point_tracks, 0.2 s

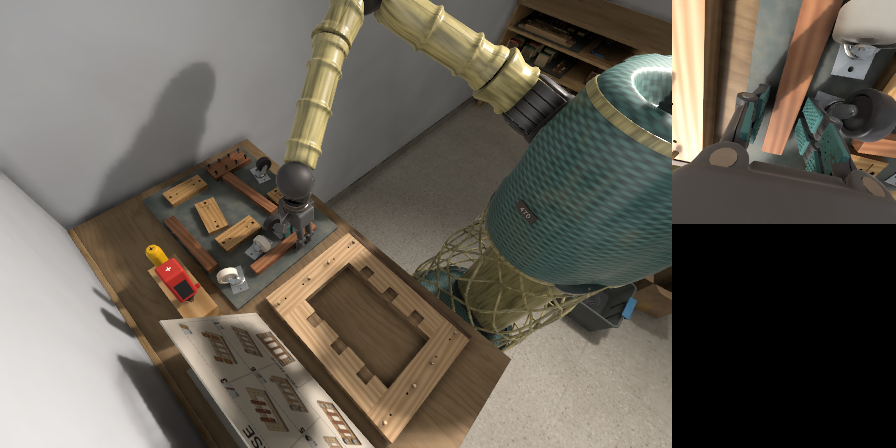R -112 33 900, -9 57 82, -72 -60 35, 46. Base. Camera 1652, 8 -57 -81
0: (295.2, 208.9, 0.802)
1: (303.8, 241.5, 0.888)
2: (288.3, 227.4, 0.911)
base: (0.000, 0.000, 0.000)

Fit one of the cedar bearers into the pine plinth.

0: (295.1, 208.8, 0.802)
1: (298.9, 237.1, 0.895)
2: (292.8, 231.6, 0.904)
